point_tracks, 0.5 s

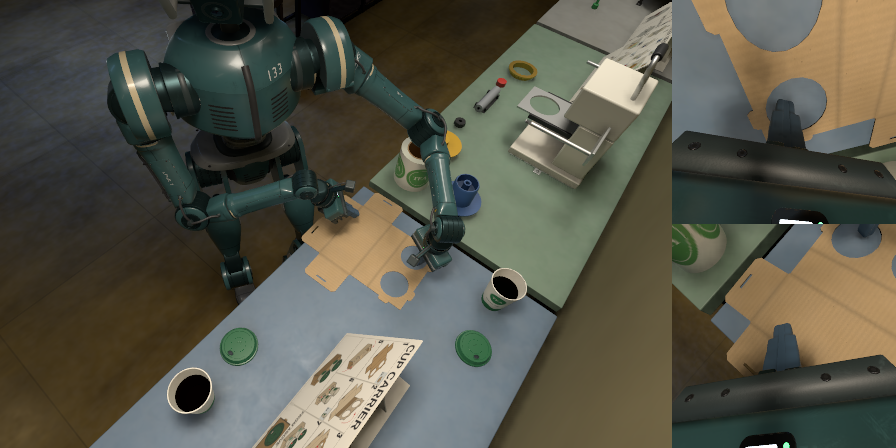R 52 -31 1145, 62 32 72, 18 83 -53, 0. L 234 103 1120, -14 43 89, -43 -83 34, 0. Base. Camera 1769, 6 -55 -83
0: (326.7, 196.7, 1.059)
1: (352.3, 209.3, 1.150)
2: (353.8, 214.9, 1.140)
10: (433.6, 243.2, 1.013)
11: (416.4, 256.7, 1.123)
12: (420.0, 262.9, 1.116)
base: (0.000, 0.000, 0.000)

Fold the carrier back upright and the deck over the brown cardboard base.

0: (326.9, 197.1, 1.059)
1: (352.5, 209.6, 1.151)
2: (354.0, 215.2, 1.140)
10: (435.7, 255.7, 0.997)
11: (418.4, 268.3, 1.108)
12: (422.1, 274.7, 1.100)
